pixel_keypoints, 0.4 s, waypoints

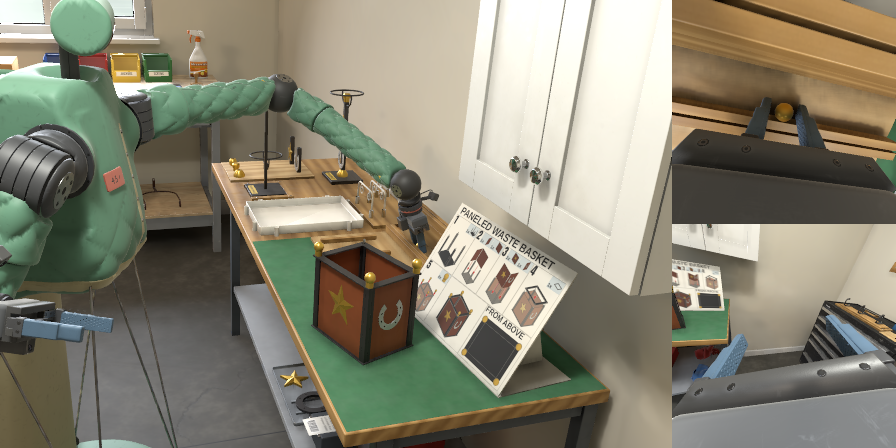R -339 144 947, 99 13 0, 0 -5 -100, 110. L 249 67 2052, 24 86 44, 30 37 -88, 36. Camera 846, 5 -93 -37

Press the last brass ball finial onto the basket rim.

R169637500 L574478499584532507581528492
